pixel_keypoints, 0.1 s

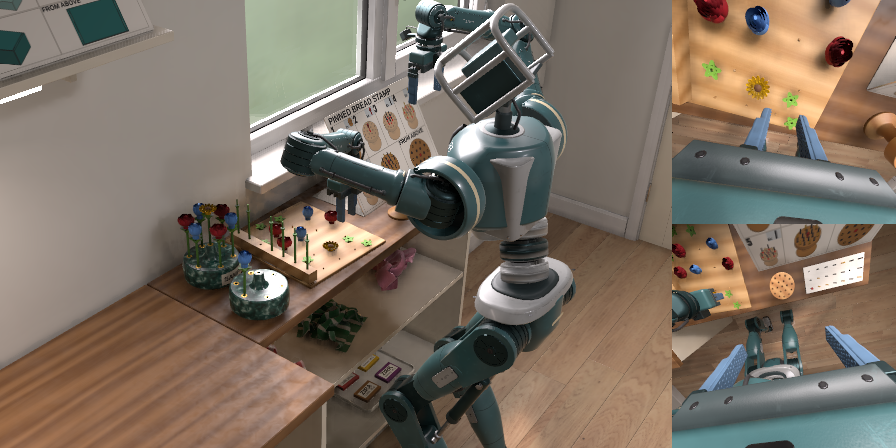R 232 -342 2212, -1 86 51, 61 -40 69, 110. L 27 -27 2240, -1 86 52, 61 -40 68, 36. Base. Camera 1229, 1 -86 -51

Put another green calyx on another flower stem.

R591237500 L512435510518488510505501510 B500500500
